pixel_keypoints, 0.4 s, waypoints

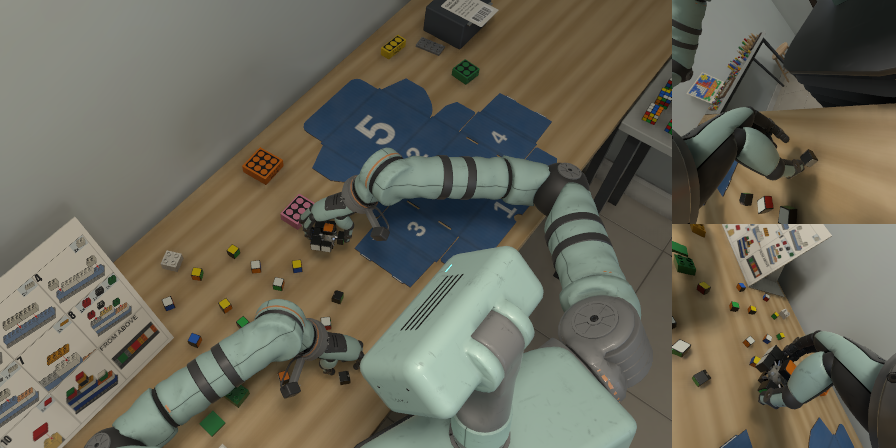R -13 19 1249, 1 55 84, -99 -13 9, 50, tips 14 8 105, 19 70 105, 5 70 105. L 14 244 1179, 1 54 84, -98 19 -11, 18, tips 13 -18 105, 13 -61 106, 5 -36 62. Base. Camera 1185, -1 -54 -84

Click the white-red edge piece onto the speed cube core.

R477455501492519501464503504t503546483i499476495m500476493 L507670499495717499520709500t500500500i500501500m500500499 B500500500
